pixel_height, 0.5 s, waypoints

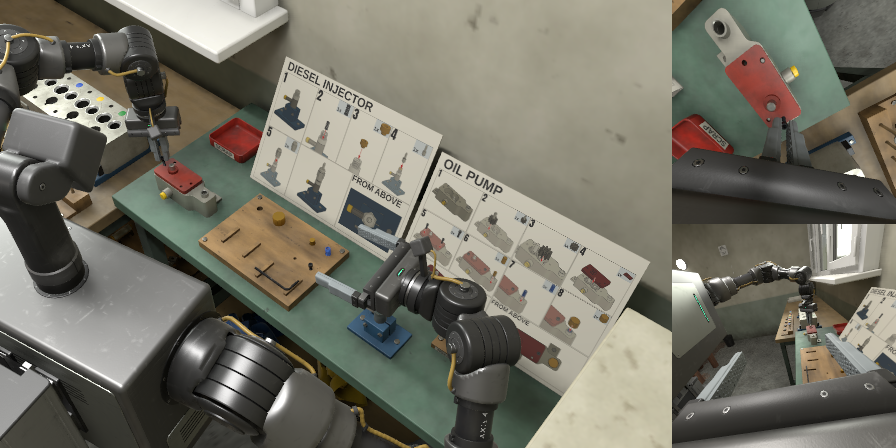R 6 896 747, -82 7 57, 57 -2 82, 110. L -407 1098 1217, 0 100 0, -100 0 -5, 9. Camera 1191, -1 74 67, 100 1 0

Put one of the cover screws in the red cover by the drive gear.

R344254295 L162156084500500500492
